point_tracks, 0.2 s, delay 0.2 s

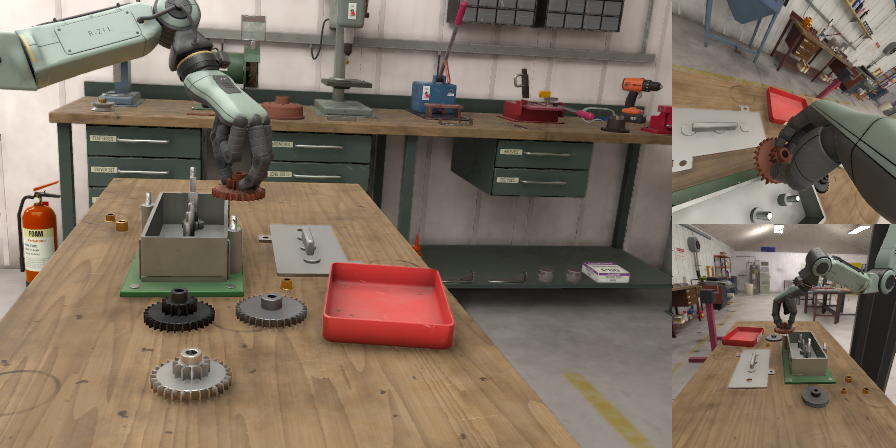R -153 -75 1070, -6 96 26, 83 20 -53, 26, tips 20 32 148, 31 78 150, 8 78 150, -13 51 67. Base. Camera 364, 6 -96 -26
0: (240.0, 98.5, 1.038)
1: (227.0, 173.2, 1.082)
2: (249.1, 178.0, 1.058)
3: (0.020, 0.032, 0.148)
4: (0.031, 0.078, 0.150)
5: (0.008, 0.078, 0.150)
6: (-0.013, 0.051, 0.067)
base: (0.000, 0.000, 0.000)

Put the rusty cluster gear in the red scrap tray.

0: (281.0, 102.6, 0.990)
1: (269.7, 181.8, 1.029)
2: (286.7, 185.0, 1.013)
3: (0.023, 0.067, 0.135)
4: (0.028, 0.058, 0.144)
5: (0.008, 0.062, 0.143)
6: (-0.013, 0.051, 0.068)
